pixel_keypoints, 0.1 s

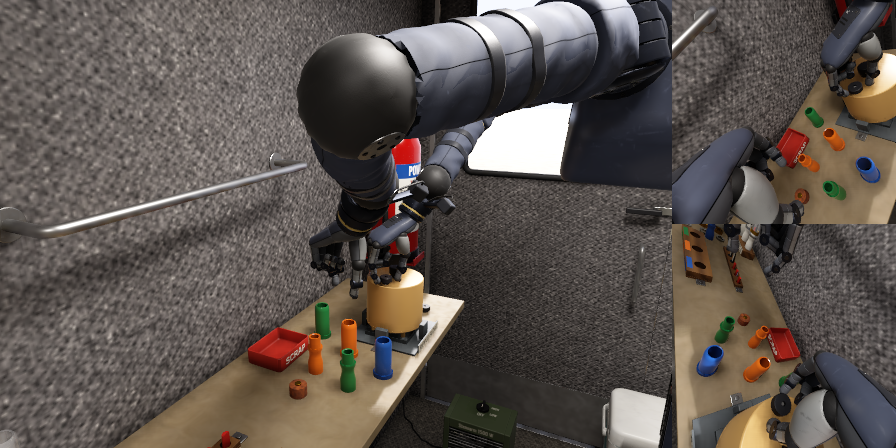R 110 113 1027, 2 96 28, -97 8 -24, 18, tips 15 24 124, 15 70 125, 7 43 73, -10 40 63, -22 39 58. L 14 104 830, 1 96 27, 52 23 -83, 29, tips 15 -17 124, 15 -77 125, 6 -44 74, -10 -40 66, -21 -39 60. Base. Camera 1305, -2 -96 -27

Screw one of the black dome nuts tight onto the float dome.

R550497501557574507542581492t500500500i500500500m499500501r500500502l500500501 L507489499516596497499582502t500500500i500500500m500500500r500500500l500500500 B500500500
